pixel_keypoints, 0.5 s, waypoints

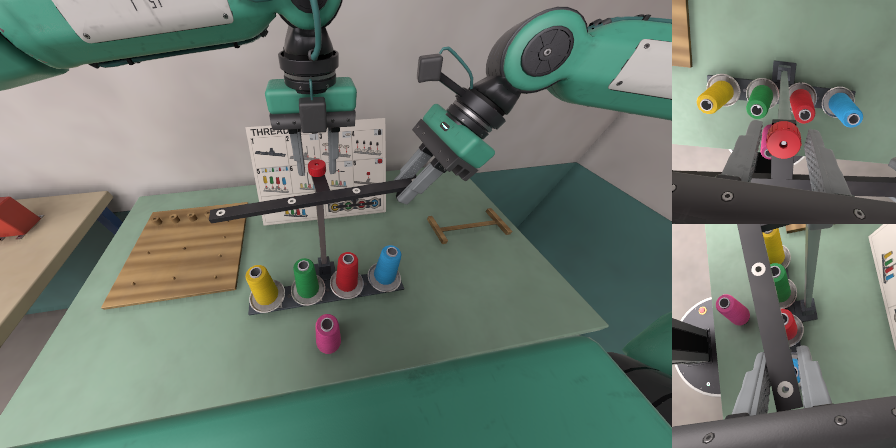R 111 -57 373, -51 63 58, -17 -74 66, 24. L -32 -97 371, 0 66 75, 99 -8 7, 40. Base. Camera 1318, 0 -67 -74

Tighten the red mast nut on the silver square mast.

R625352499 L474289495496405515463419476 B500500500
